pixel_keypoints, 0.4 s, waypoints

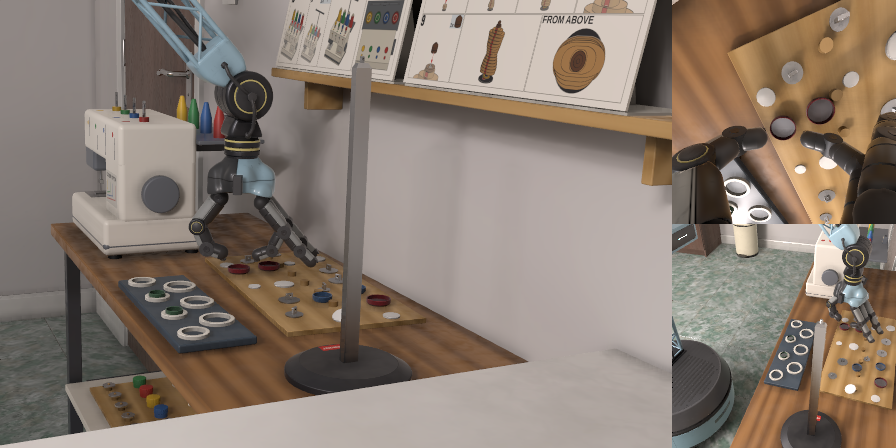R -164 58 1545, -4 98 21, 100 4 0, 40, tips 0 -32 158, 30 122 160, 0 30 160, -30 122 160. Camera 418, 4 -98 -21

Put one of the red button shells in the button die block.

R405458502387560502419562502t500500500i500504496m500500500r500504496
